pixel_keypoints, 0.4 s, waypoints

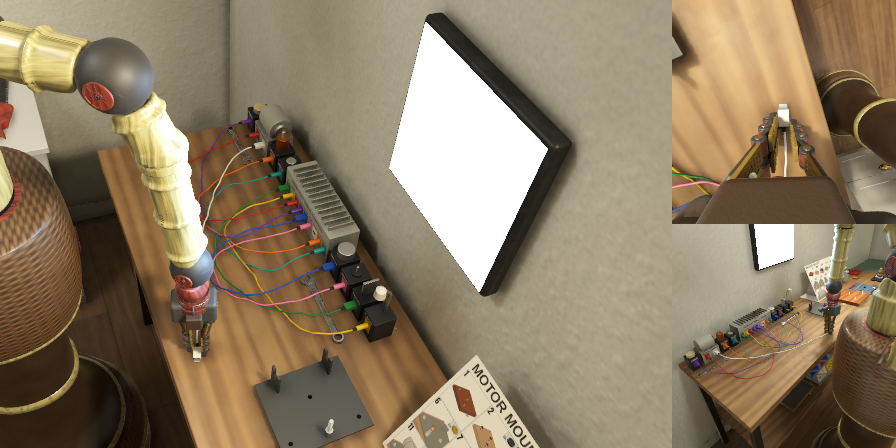R -307 266 1439, -12 67 73, -98 1 -17, 16. Base. Camera 1290, 12 -67 -73

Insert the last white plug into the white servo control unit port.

R364604481370652482361653483 B500500500
